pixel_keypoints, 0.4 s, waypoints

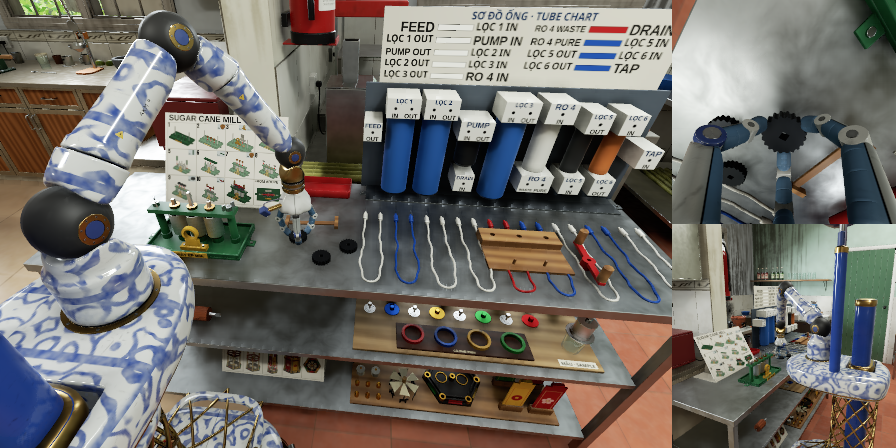R -109 28 979, 1 80 60, -12 -59 80, 43, tips 0 -29 146, 25 15 146, -26 15 146. Base. Camera 649, 0 -80 -59

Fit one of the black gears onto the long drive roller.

R438393418443464429444449420t500513496i484491493m516491494 B500500500
